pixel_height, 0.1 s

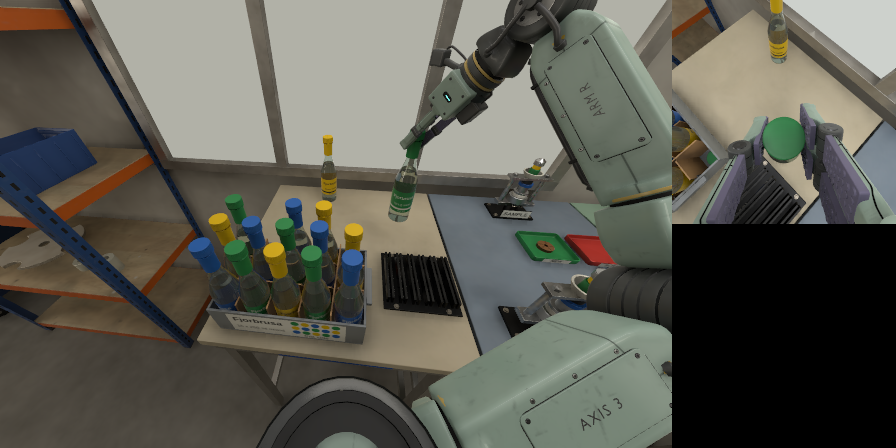R 170 189 486, -36 82 45, 78 0 62, 29. Base. Head 6 42. Camera 506, 0 67 74, 100 0 0

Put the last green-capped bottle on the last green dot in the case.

R404136331500479500471 B500500500 E500500
